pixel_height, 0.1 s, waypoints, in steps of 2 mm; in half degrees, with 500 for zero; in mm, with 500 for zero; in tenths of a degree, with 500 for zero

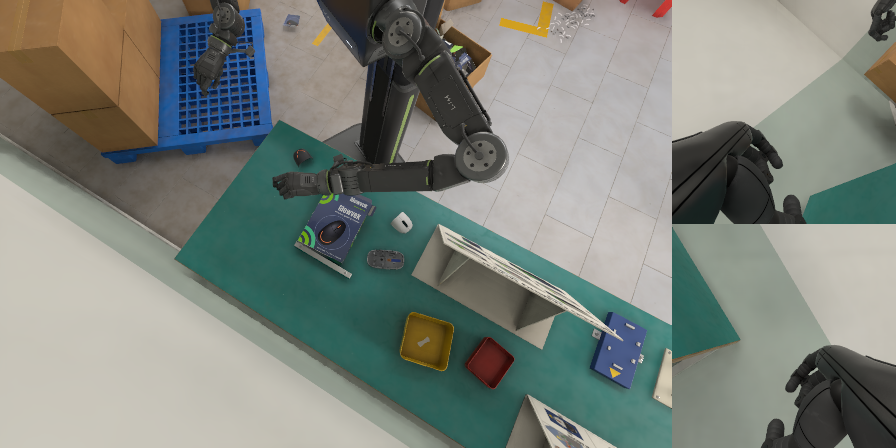R -385 803 672, -38 87 -30, -26 -41 -87, 18, tips 14 18 90, 14 61 91, 5 37 62, -9 34 55, -18 33 50. L -146 802 351, -62 78 -6, 79 62 -2, 18, tips 13 -18 90, 14 -61 92, 5 -36 62, -8 -34 55, -18 -34 49. Base. Camera 1776, -1 95 30, 100 1 0

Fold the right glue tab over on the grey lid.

R209091487500500500499t500500500i500500500m500500499r500500500l501500499 L283189487t500500500i500500500m500500499r500500499l500500500 B491499594
